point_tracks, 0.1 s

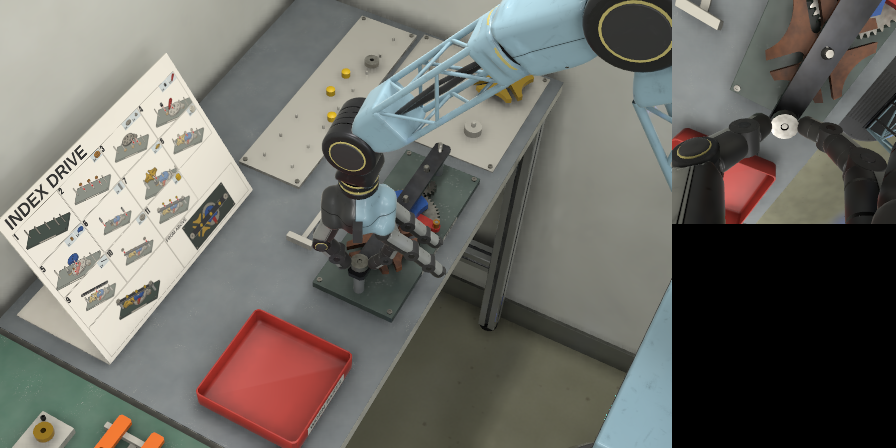R 37 55 1613, 2 63 77, 100 2 -4, 25, tips 0 -24 176, 30 121 160, 0 24 178, -30 124 157. Base. Camera 1371, 0 -63 -78
0: (357.8, 208.7, 1.520)
1: (344.2, 256.9, 1.614)
2: (372.2, 257.4, 1.612)
3: (0.000, -0.024, 0.176)
4: (0.030, 0.121, 0.160)
5: (0.000, 0.024, 0.178)
6: (-0.030, 0.124, 0.157)
base: (0.000, 0.000, 0.000)

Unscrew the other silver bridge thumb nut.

0: (357.8, 209.4, 1.520)
1: (349.3, 259.6, 1.611)
2: (367.0, 255.0, 1.616)
3: (0.000, -0.020, 0.174)
4: (0.030, 0.122, 0.159)
5: (0.000, 0.015, 0.175)
6: (-0.030, 0.120, 0.160)
